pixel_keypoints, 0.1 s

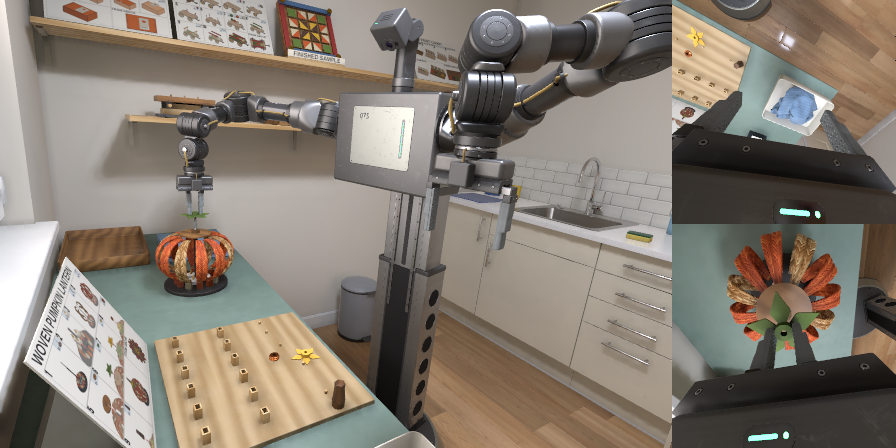R -484 -46 1312, -7 96 26, 86 -7 51, 24. L 206 13 621, -7 96 26, 70 23 -67, 110. Base. Camera 598, 7 -96 -25

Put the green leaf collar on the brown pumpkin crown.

R358428499357480505362480496 L636399501664526500590497500 B500500500
